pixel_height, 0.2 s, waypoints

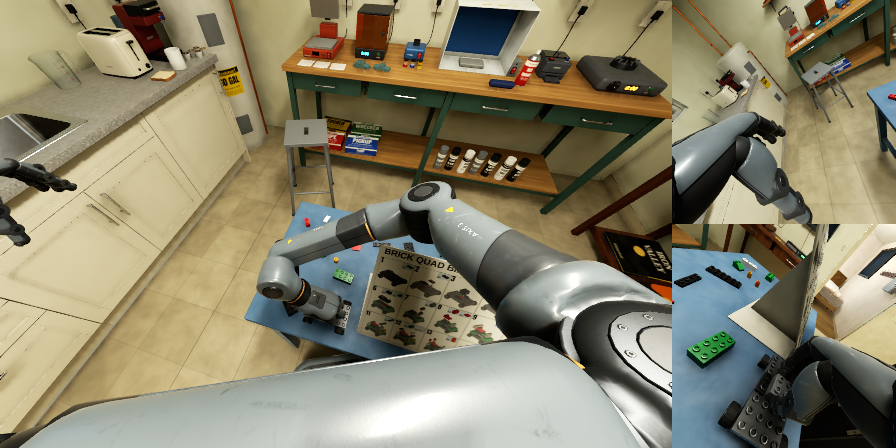R -25 661 175, 1 100 2, 96 0 -28, 25, tips 17 25 123, 25 67 124, 6 67 125, -13 42 57. L -516 305 248, 0 100 1, 12 1 -99, 96, tips 17 13 122, 29 -106 123, 6 -107 125, -18 -107 121. Base. Head -7 55. Camera 718, 0 82 58, 100 0 0

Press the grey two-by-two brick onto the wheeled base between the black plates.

R326307056500500500486t504530489i499485495m500484494r500499500 L041208413
